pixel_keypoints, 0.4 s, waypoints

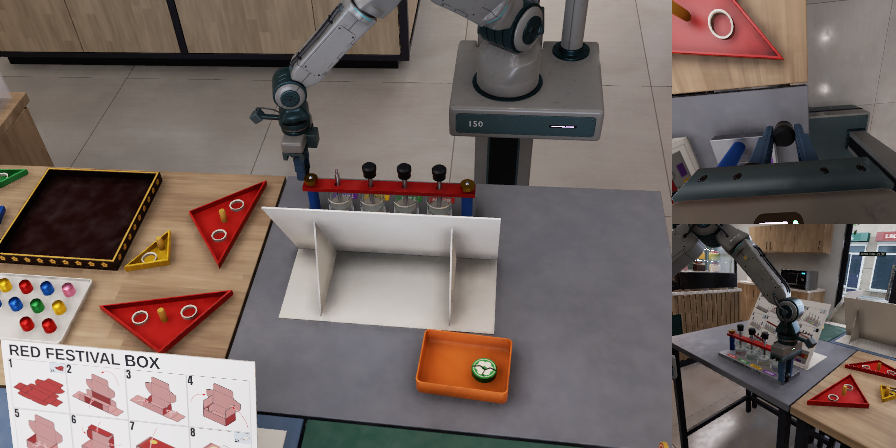R -74 -123 1782, 10 71 70, 17 -70 69, 28. Base. Camera 1202, -10 -71 -69

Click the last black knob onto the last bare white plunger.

R478316416484389426486381415 B500500500
